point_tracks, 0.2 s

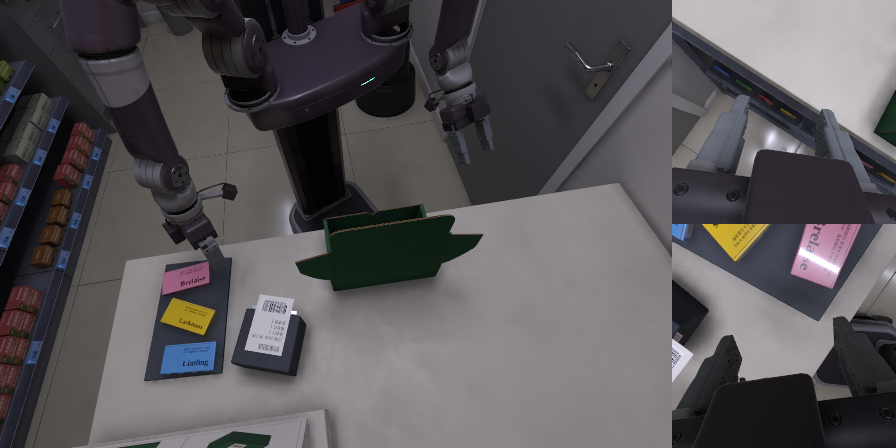R -274 58 705, 4 65 76, -67 -55 50, 84. L 327 -169 770, 41 84 36, -85 49 -19, 60. Base. Camera 1605, -9 -49 -87
0: (185.8, 212.8, 0.613)
1: (219.4, 265.2, 0.678)
2: (196.5, 236.3, 0.731)
10: (460.7, 101.2, 0.727)
11: (461.1, 158.8, 0.763)
12: (487.6, 143.5, 0.777)
base: (0.000, 0.000, 0.000)

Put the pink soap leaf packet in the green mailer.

0: (154.0, 222.5, 0.607)
1: (187.6, 274.3, 0.678)
2: (177.2, 235.9, 0.734)
10: (460.7, 101.3, 0.727)
11: (461.2, 158.9, 0.762)
12: (487.6, 143.5, 0.777)
